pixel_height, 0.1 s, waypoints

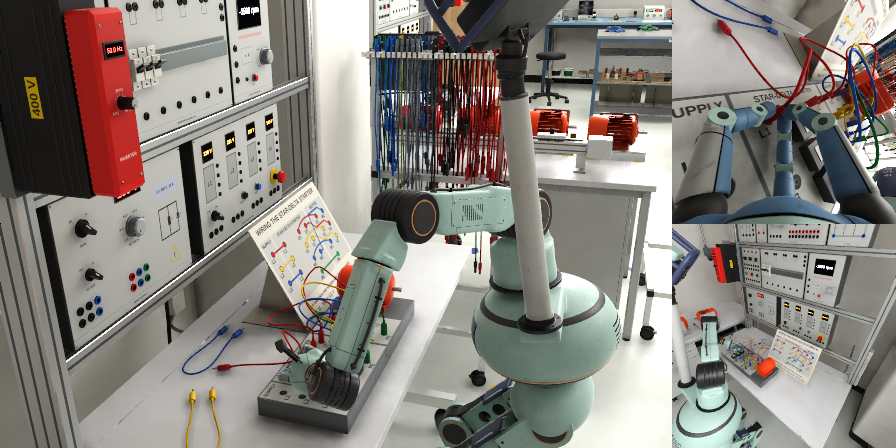R -102 808 1263, -30 37 88, 91 -17 38, 4, tips 0 -19 145, 6 1 147, -3 3 146. Base. Camera 881, -1 36 93, 100 3 0

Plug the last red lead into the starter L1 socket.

R299365068499500499533t500527484i464481464m533480465 B500500500
